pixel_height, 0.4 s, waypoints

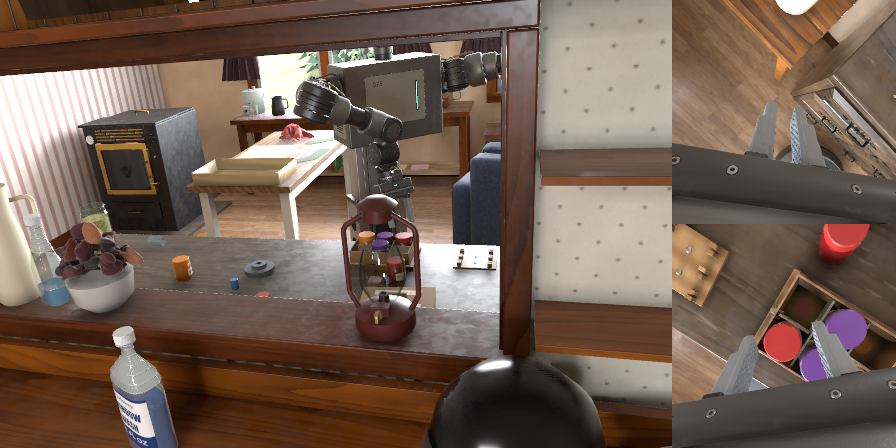R 131 632 1565, 16 93 -33, -89 0 -45, 58. L 623 583 1675, 12 90 -42, -96 0 -27, 16. Camera 753, -4 37 93, 100 10 0

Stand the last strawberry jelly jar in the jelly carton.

R393229132497506498518 L555177171500500500500
